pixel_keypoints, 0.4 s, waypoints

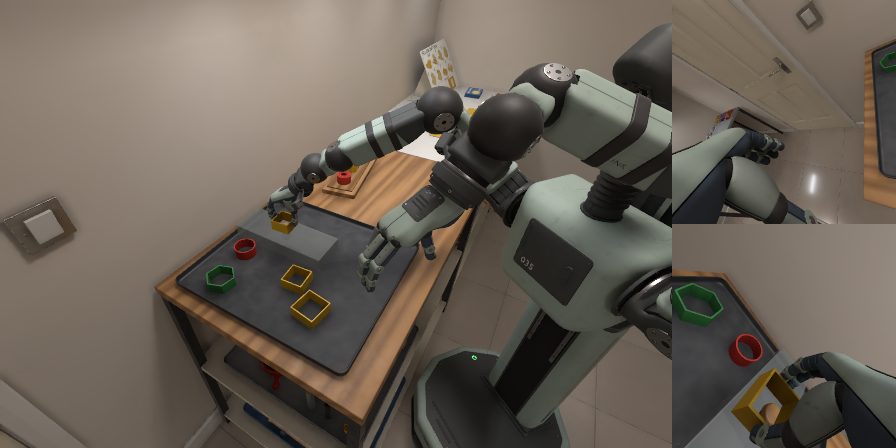R -141 -13 930, -1 78 63, -90 -28 34, 48, tips 13 9 105, 20 69 105, 5 69 105, -8 34 49. L 82 52 450, 1 78 63, 94 -22 27, 81, tips 13 10 103, 18 -89 104, 3 -89 105, -11 -90 102. Base. Camera 1547, 0 -78 -63

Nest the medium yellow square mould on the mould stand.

R463409580471469572459457576t501511499i500494500m500493499r499502498 L572442501 B500500500
